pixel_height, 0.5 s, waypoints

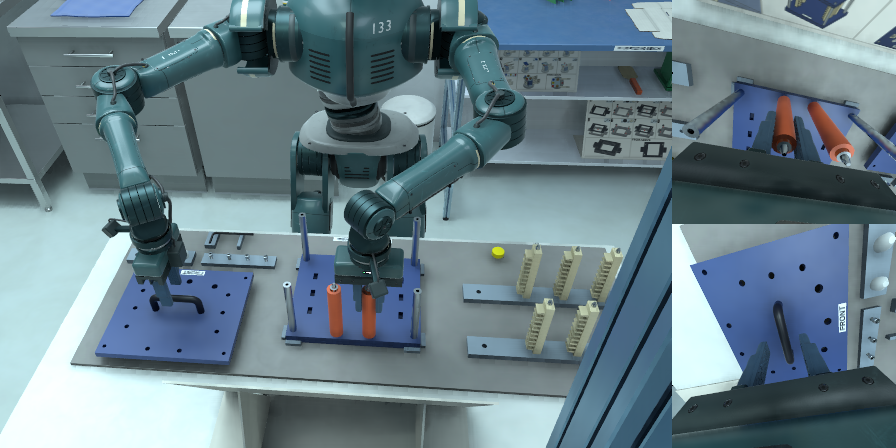R -339 804 723, 0 100 0, 9 0 100, 42. L 27 791 665, 0 100 0, -99 0 11, 24. Base. Camera 901, -3 67 74, 100 4 0

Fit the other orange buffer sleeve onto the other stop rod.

R170288098 L368303110500500500518 B500500500
